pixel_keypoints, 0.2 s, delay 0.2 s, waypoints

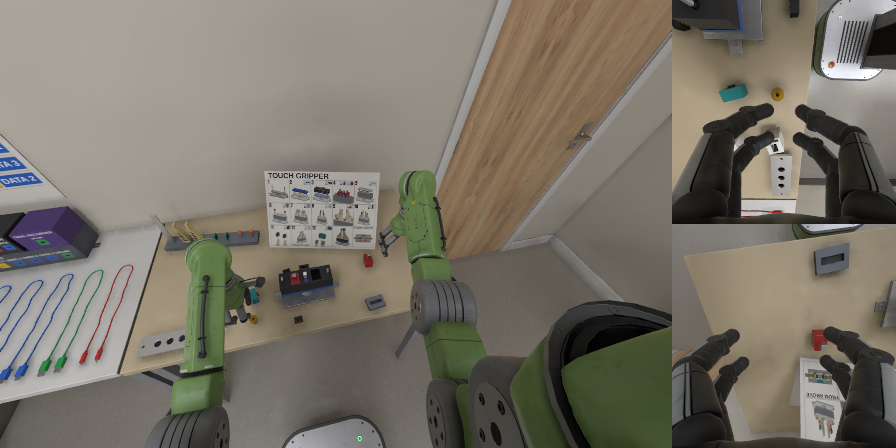R 209 76 830, 1 68 73, -99 10 -9, 92, tips 18 -56 147, 18 51 147, -18 51 147, -18 -51 147. L -266 241 713, 0 67 74, 21 72 -66, 23, tips 18 19 146, 18 -19 147, -18 -19 147, -18 19 146. Base. Camera 818, 0 -67 -74

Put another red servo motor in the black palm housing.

R555493542563527537535531542t500508500i500489500m500489500r500511500 L392595498405640494405614502t500501500i500500500m500500500r500500500 B500500500
